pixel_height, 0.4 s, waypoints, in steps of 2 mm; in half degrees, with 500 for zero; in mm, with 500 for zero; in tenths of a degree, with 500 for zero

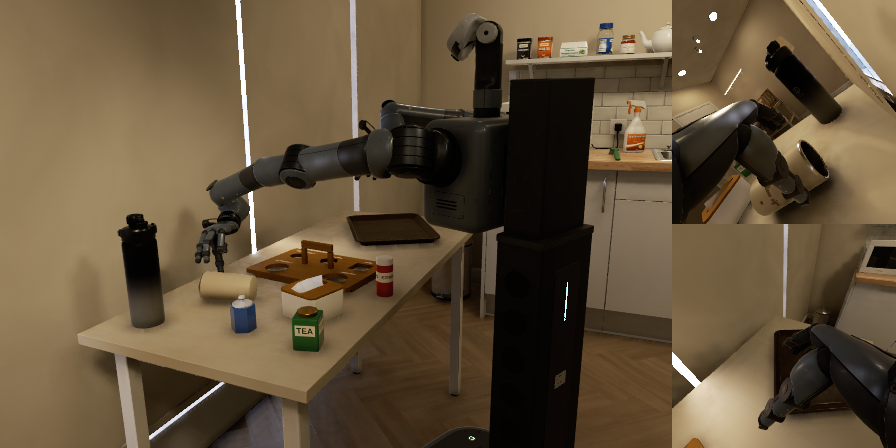R 79 265 1777, -55 82 17, 30 0 96, 96, tips 17 -13 122, 29 106 123, 6 107 125, -18 107 121. L -337 430 1369, 0 84 -55, 17 54 83, 96, tips 17 13 122, 29 -106 123, 6 -107 125, -13 -41 66. Base. Camera 1269, -1 24 97, 100 3 0

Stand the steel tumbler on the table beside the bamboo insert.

R361173502t500500500i500500500m500500500r500500500 L211265417489499502500t500500500i500500501m500500500r500500500 B500500500
